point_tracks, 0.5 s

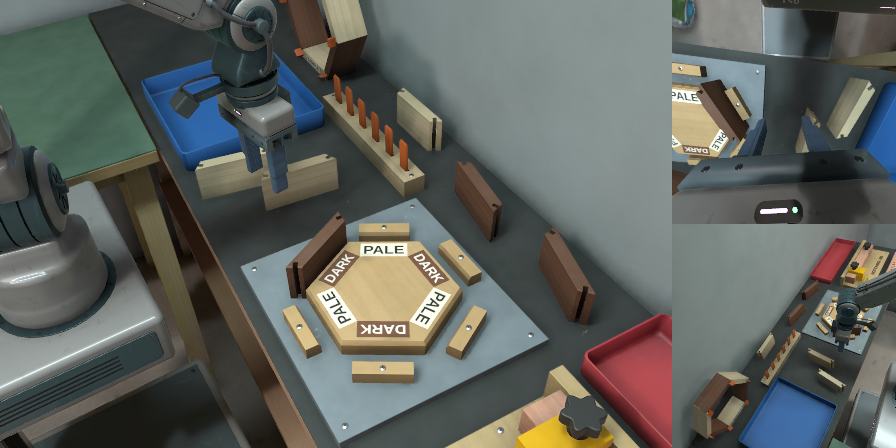R -93 -70 897, 7 73 68, -62 -50 61, 50. Camera 654, -7 -73 -68
0: (251.5, 93.8, 0.816)
1: (280.6, 183.1, 0.876)
2: (251.4, 159.6, 0.918)

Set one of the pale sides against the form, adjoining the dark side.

0: (205.3, 62.4, 0.897)
1: (226.5, 148.8, 0.954)
2: (217.0, 122.9, 1.003)
